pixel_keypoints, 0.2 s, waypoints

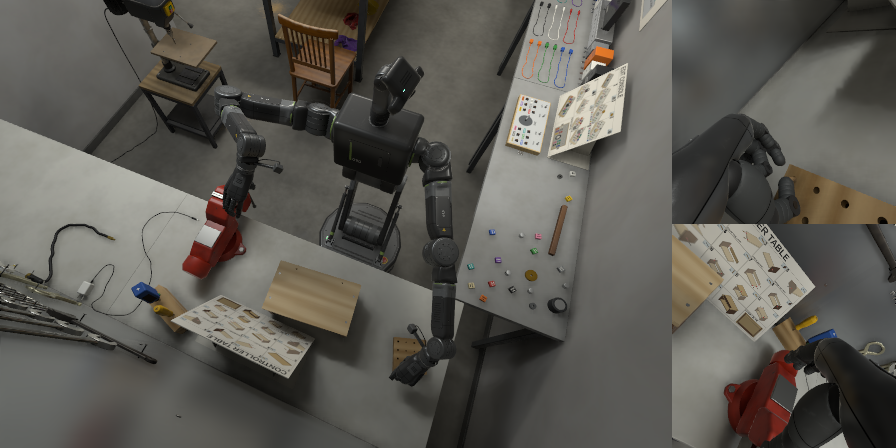R -315 -80 1184, -15 34 93, -40 84 -37, 96, tips 15 -12 123, 21 105 124, 4 106 125, -13 107 121, -28 104 102. L 225 520 1229, -12 39 91, 73 -59 35, 5, tips 17 -32 106, 18 -61 108, 6 -43 74, -10 -40 66, -21 -39 59. Base. Camera 1380, -1 -41 -91

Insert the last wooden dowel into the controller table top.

R405441501416445499401483502t500500500i500500500m500500500r500500500l500501500 L571711501564706502558716499t500500500i500500500m500500500r500500500l500500500 B502502500
